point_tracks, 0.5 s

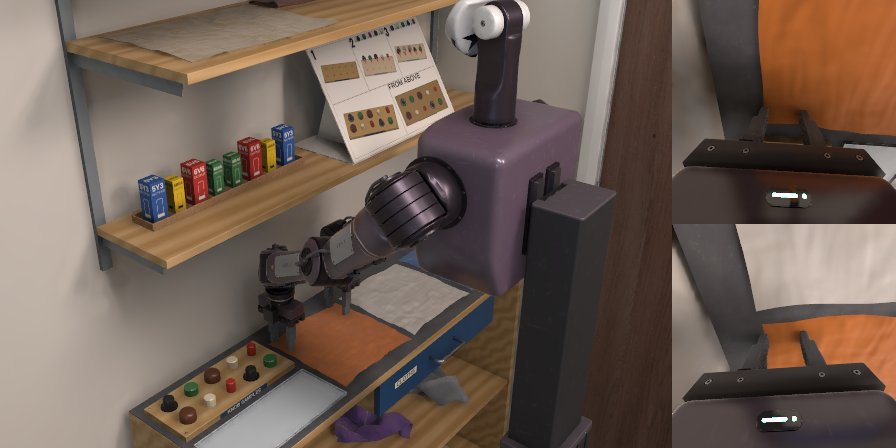R 5 214 2079, 1 89 45, 77 28 -58, 44. L -130 285 1942, 1 89 45, 76 28 -58, 44. Base. Camera 1966, -1 -89 -45
0: (336.3, 265.1, 2.025)
1: (327.3, 300.9, 2.098)
2: (346.3, 309.3, 2.061)
10: (279.6, 298.0, 1.888)
11: (291.3, 344.8, 1.923)
12: (272.3, 335.1, 1.960)
base: (0.000, 0.000, 0.000)

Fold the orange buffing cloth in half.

0: (336.6, 265.9, 2.026)
1: (327.7, 301.7, 2.099)
2: (346.6, 310.1, 2.061)
10: (279.8, 299.0, 1.889)
11: (291.5, 345.8, 1.924)
12: (272.5, 336.1, 1.962)
